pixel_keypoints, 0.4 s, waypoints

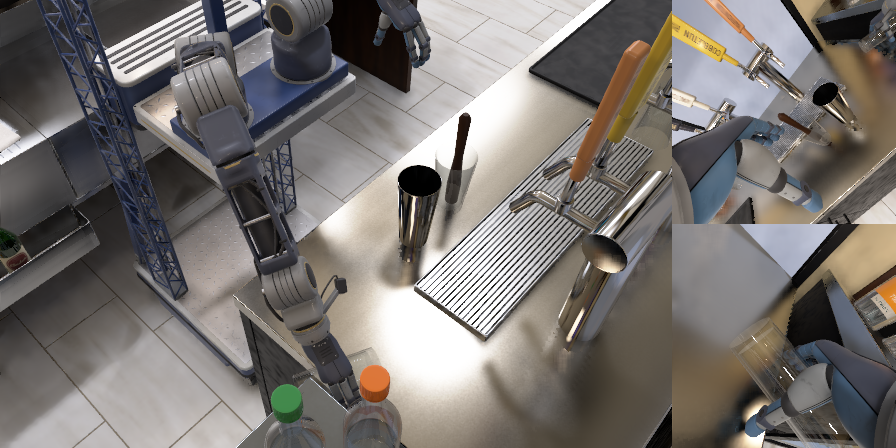R 8 273 1129, 10 61 79, 51 65 -57, 81, tips 12 -11 103, 18 89 104, 3 90 105, -11 90 102. L 118 -332 1237, 2 64 77, -72 -52 45, 81, tips 13 10 103, 18 -89 104, 3 -89 105, -11 -90 102. Camera 1059, -2 -64 -77

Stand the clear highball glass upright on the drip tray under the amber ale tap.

R497684500490699499517763501t500506501i500492502m500494500r500494500 L564157500
